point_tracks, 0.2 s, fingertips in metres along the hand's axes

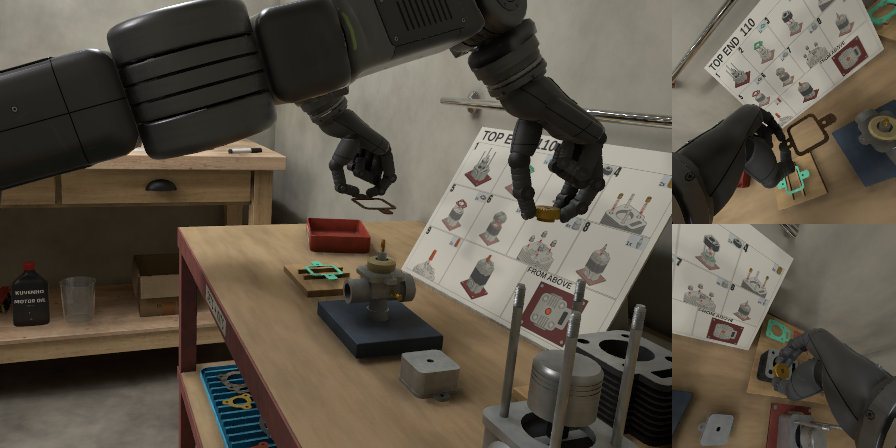R 225 -18 656, -6 97 22, 99 4 11, 20, tips 15 28 124, 24 62 125, 7 64 125, -10 43 55, -22 42 51. L 39 -38 937, -6 97 23, -92 3 -39, 4, tips 18 -33 107, 18 -59 109, 6 -45 63, -10 -42 56, -22 -42 51. Base. Camera 329, 6 -97 -22
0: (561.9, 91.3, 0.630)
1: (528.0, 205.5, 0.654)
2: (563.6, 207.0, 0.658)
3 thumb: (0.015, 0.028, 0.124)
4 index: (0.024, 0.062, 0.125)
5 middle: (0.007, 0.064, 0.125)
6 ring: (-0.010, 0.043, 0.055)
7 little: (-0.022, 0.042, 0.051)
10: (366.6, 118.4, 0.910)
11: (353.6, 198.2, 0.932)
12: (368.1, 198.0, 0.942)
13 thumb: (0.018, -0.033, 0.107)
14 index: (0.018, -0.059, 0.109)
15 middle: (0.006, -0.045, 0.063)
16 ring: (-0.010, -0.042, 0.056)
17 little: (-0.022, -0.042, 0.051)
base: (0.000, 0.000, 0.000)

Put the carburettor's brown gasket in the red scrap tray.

0: (561.9, 91.4, 0.630)
1: (534.7, 205.9, 0.655)
2: (556.7, 206.9, 0.658)
3 thumb: (0.017, 0.044, 0.120)
4 index: (0.023, 0.055, 0.122)
5 middle: (0.006, 0.056, 0.122)
10: (362.0, 115.6, 0.962)
11: (351.0, 191.4, 0.985)
12: (362.1, 191.2, 0.993)
13 thumb: (0.018, -0.036, 0.105)
14 index: (0.019, -0.054, 0.106)
17 little: (-0.021, -0.041, 0.051)
